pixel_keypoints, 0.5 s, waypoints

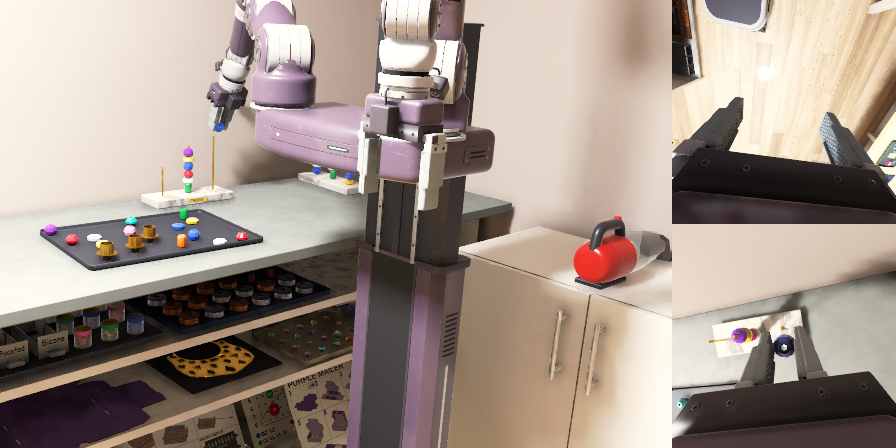R -323 -273 2153, -35 75 56, 74 -14 65, 27. L 80 -42 1024, -5 96 26, 69 23 -69, 94. Base. Camera 534, 5 -96 -26

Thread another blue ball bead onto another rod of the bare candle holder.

R389302510372357511383356508 L567313500593464500529438500 B500500500
